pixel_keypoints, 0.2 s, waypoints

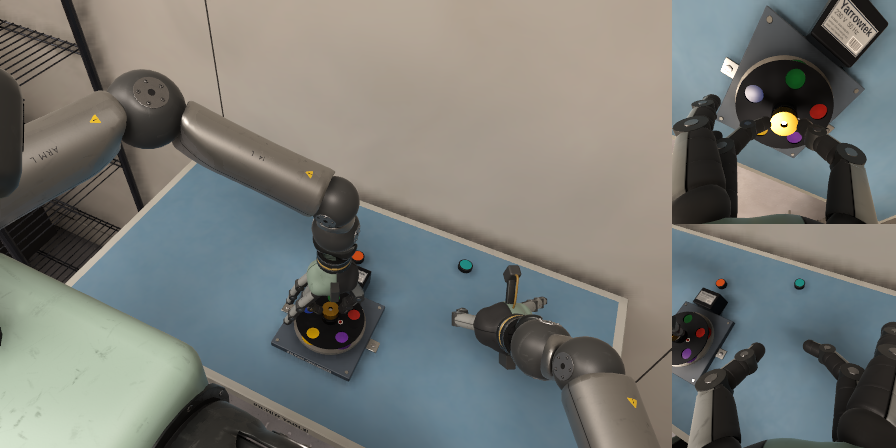R 253 156 898, -5 -2 100, 100 0 5, 44, tips 0 -32 145, 23 102 130, 0 30 147, -23 102 129. L -10 161 999, -4 66 75, 100 -2 8, 28, tips 0 24 145, 23 -78 145, 0 -22 146, -23 -83 144. Base. Camera 929, 4 -66 -75

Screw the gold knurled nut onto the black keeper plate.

R670655500628632500661632500t500500500i500501499m500500500r500501499 L496568499503628493488618505t500490497i500500500m500517494r500500500 B500500500
